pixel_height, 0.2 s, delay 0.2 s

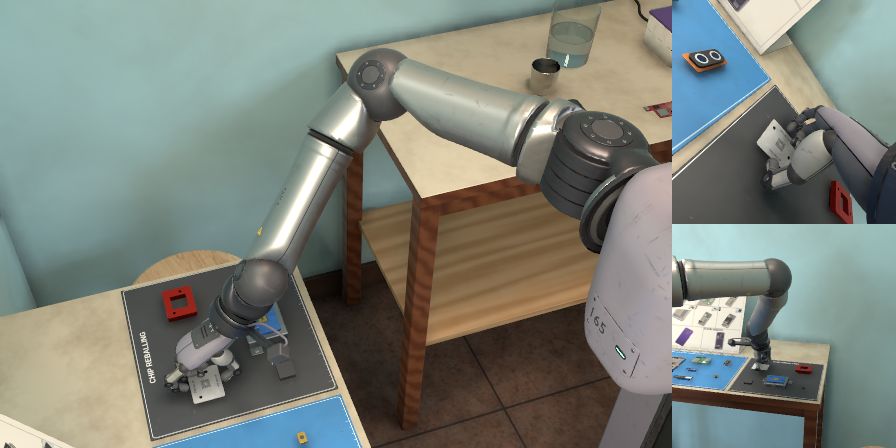R -190 1005 702, 0 100 0, -95 0 -31, 30, tips 13 10 91, 13 68 91, 5 37 62, -8 34 56. Base. Camera 1009, -1 70 71, 100 1 0

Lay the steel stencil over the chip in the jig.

R205385003500500500492t501506499i501495500m500500500r500500500 B500500500
